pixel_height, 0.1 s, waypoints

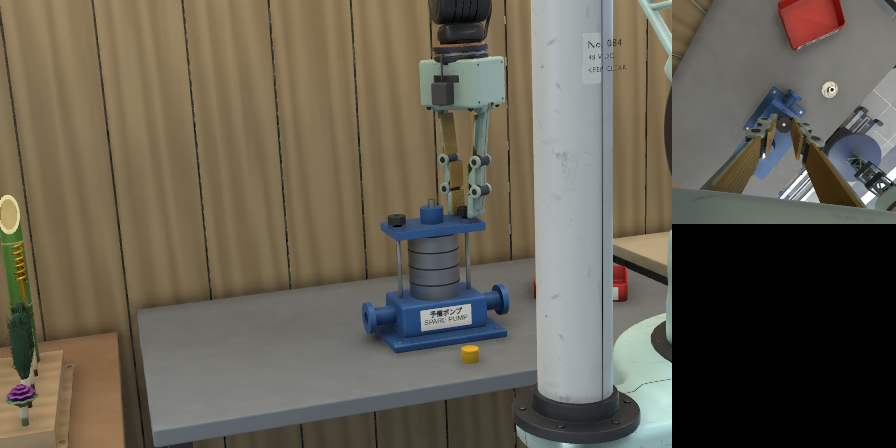R 201 310 1539, 0 100 0, 69 0 -72, 28. Camera 536, -1 21 98, 100 6 0

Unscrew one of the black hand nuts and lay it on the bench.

R465201224500501500510
